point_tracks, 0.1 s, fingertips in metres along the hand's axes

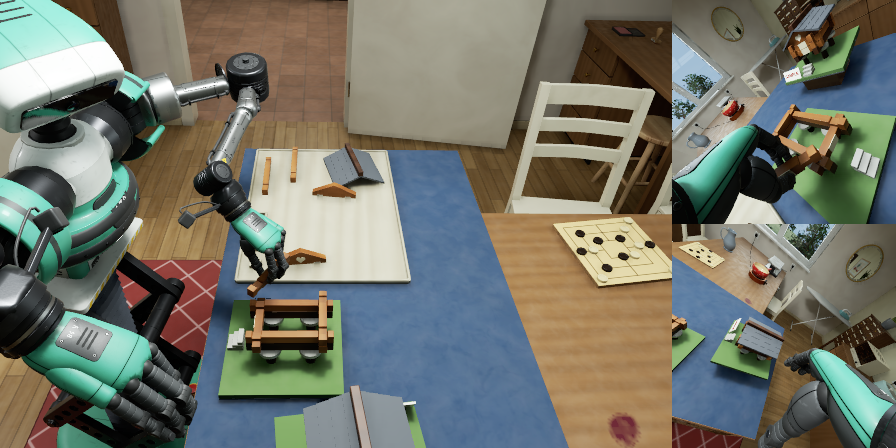R -218 189 564, -2 76 64, 99 10 -9, 96, tips 15 -12 123, 21 106 124, 4 106 125, -13 107 122, -28 104 102. L -142 102 1074, 8 80 59, -85 -25 46, 12, tips 15 -34 124, 23 -60 125, 6 -61 125, -10 -43 56, -22 -42 51. Base. Camera 915, 3 -76 -64
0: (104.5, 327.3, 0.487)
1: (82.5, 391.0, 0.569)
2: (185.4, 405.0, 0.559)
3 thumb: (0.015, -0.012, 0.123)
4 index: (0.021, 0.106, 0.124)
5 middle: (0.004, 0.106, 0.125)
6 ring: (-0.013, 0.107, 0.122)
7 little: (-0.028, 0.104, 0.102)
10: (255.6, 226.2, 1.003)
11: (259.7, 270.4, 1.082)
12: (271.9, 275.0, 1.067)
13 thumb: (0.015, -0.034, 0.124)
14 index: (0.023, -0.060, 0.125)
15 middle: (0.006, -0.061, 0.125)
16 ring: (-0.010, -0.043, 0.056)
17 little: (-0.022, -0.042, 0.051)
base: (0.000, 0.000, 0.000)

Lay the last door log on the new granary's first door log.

0: (104.2, 327.6, 0.487)
1: (82.3, 391.2, 0.569)
2: (185.2, 405.1, 0.559)
10: (248.6, 242.3, 0.968)
11: (257.6, 287.2, 1.044)
12: (266.7, 288.3, 1.039)
13 thumb: (0.017, -0.050, 0.119)
14 index: (0.023, -0.054, 0.123)
15 middle: (0.006, -0.055, 0.122)
16 ring: (-0.011, -0.043, 0.055)
